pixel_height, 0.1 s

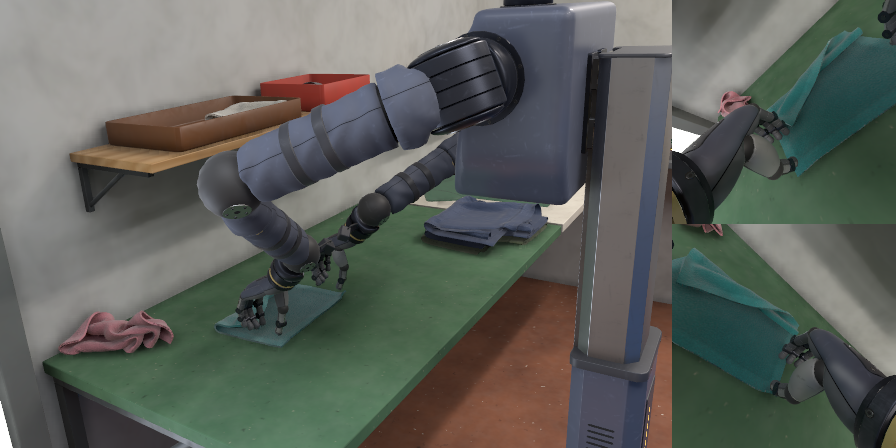R -49 608 1378, -6 100 4, -86 -7 50, 37, tips 15 21 124, 21 73 125, 4 73 125, -13 74 121, -28 76 109. L -171 609 1180, -5 100 4, 78 7 -62, 37, tips 15 -20 124, 21 -73 126, 4 -73 125, -13 -73 121, -28 -75 110. Base. Camera 647, -2 32 95, 100 5 0

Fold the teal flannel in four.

R328282035500500500501t500500500i500500500m500500500r500500500l500500500 L269325034500500500501t500500500i500500500m500500500r500500500l500500500 B500500500
